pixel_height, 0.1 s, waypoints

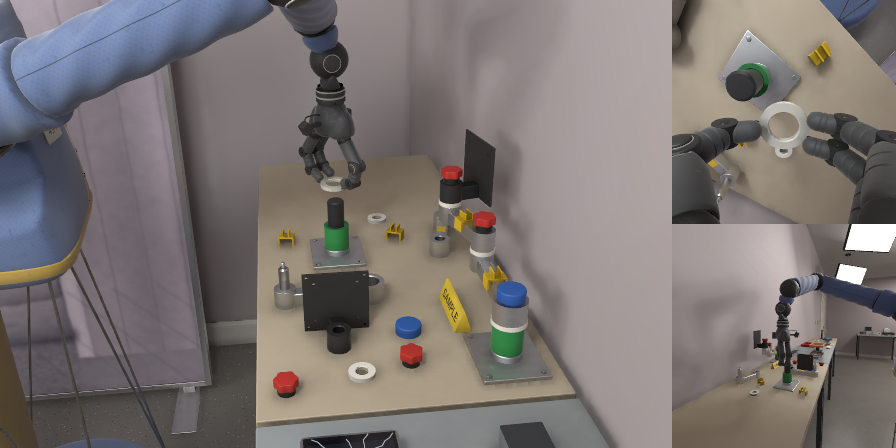R -22 574 1379, 1 100 2, -66 -1 75, 46, tips 0 -36 160, 15 33 161, -15 32 160. Base. Camera 712, -1 44 90, 100 3 0

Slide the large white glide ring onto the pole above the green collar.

R333177168499502501486t500508497i500492497m500493497 B501500500
